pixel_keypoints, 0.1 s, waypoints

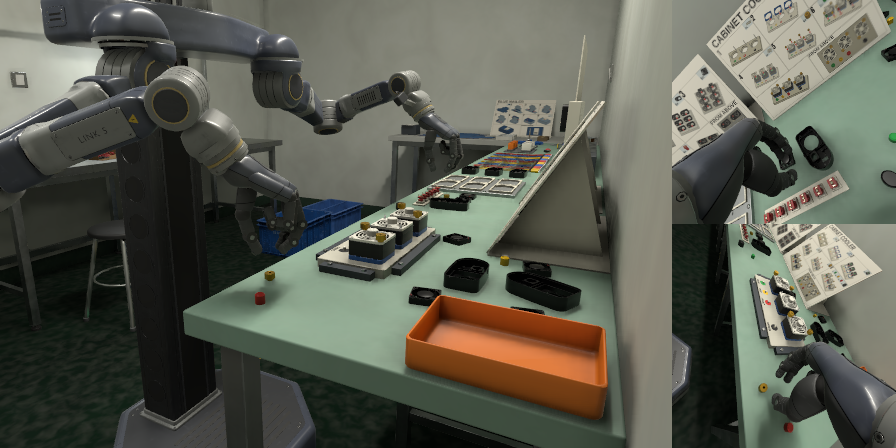R -98 30 687, -1 97 26, 92 -9 38, 22, tips 14 28 124, 24 66 126, 6 66 125, -10 40 66, -21 39 59. L 271 -149 1212, -1 97 26, -88 -12 45, 22, tips 16 -28 125, 24 -65 125, 6 -65 125, -10 -40 66, -22 -40 59. Base. Camera 267, 0 -97 -26

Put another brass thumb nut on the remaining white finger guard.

R429421514420542516444538512t500500500i500499499m500500500r500500500l500501500 L606343500596412499609414502t500500500i501499500m500500500r500500499l501500499 B500500500
